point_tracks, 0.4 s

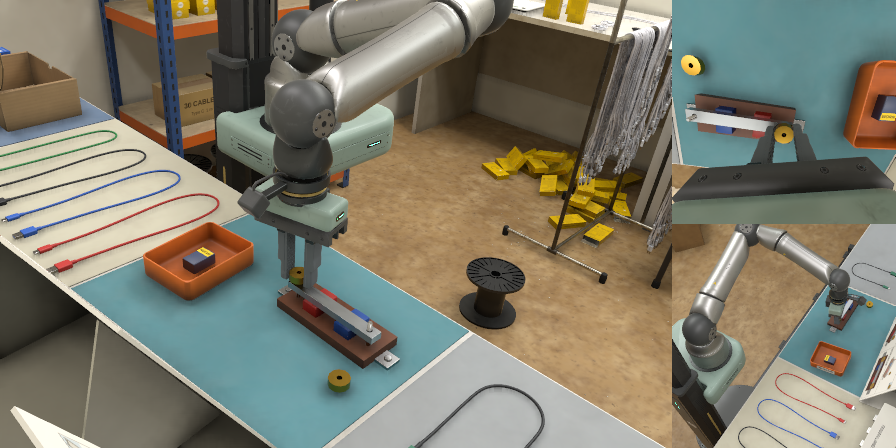R -49 65 814, -5 85 52, -86 -31 41, 25. Base. Camera 1337, 5 -85 -52
0: (300.2, 192.3, 0.751)
1: (312.5, 277.3, 0.804)
2: (284.1, 265.9, 0.823)
base: (0.000, 0.000, 0.000)

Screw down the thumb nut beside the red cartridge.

0: (300.2, 192.3, 0.751)
1: (317.4, 277.2, 0.805)
2: (279.2, 265.9, 0.822)
